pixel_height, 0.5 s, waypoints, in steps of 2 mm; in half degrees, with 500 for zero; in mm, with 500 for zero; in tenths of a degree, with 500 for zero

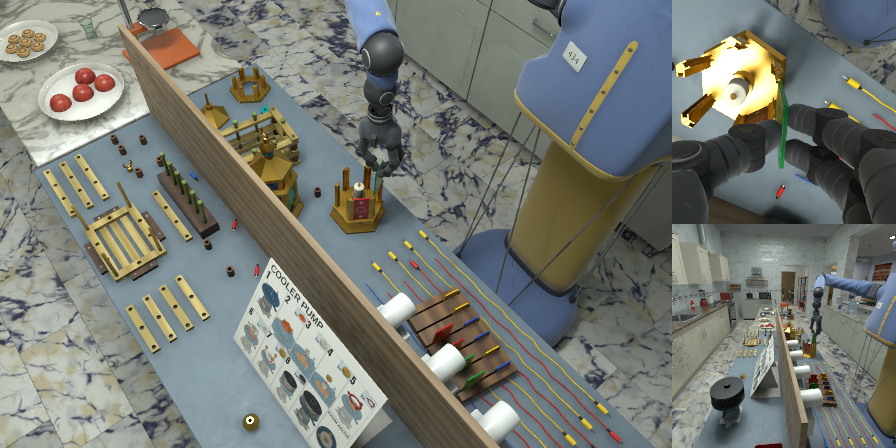R 115 1154 964, 6 100 -3, 92 -7 -40, 0, tips 0 -12 176, 15 10 178, -15 9 178. Base. Camera 2202, 0 83 56, 100 0 0

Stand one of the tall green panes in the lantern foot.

R378177501500500500500t500512495i500493497m500491496 B500500500
